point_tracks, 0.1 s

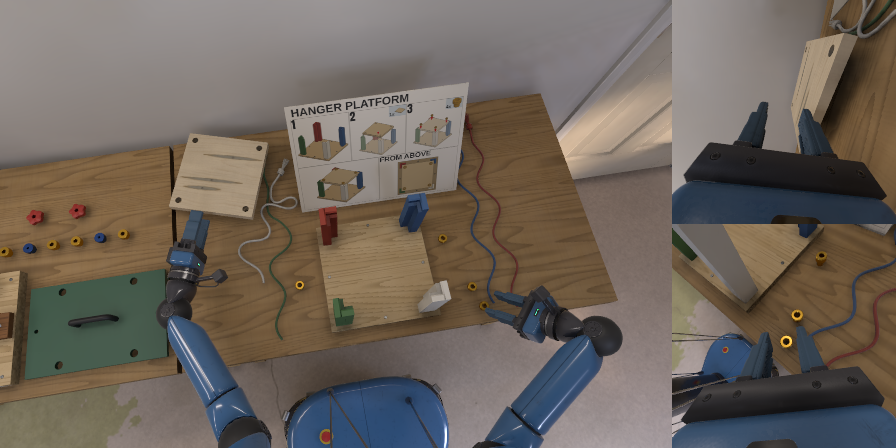R 373 188 1012, -58 -12 81, 54 -79 28, 36. L -325 -8 1042, 13 -92 36, 0 37 93, 44. Base. Camera 1940, -1 -33 -94
0: (545.8, 319.1, 0.915)
1: (490.4, 314.1, 1.004)
2: (501.0, 293.9, 1.020)
10: (185.8, 267.7, 0.998)
11: (202.6, 224.4, 1.072)
12: (194.7, 214.2, 1.012)
base: (0.000, 0.000, 0.000)

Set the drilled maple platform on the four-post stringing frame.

0: (545.7, 319.1, 0.916)
1: (490.2, 314.1, 1.005)
2: (500.9, 293.9, 1.020)
10: (186.6, 267.7, 1.004)
11: (203.3, 224.6, 1.077)
12: (195.5, 214.6, 1.017)
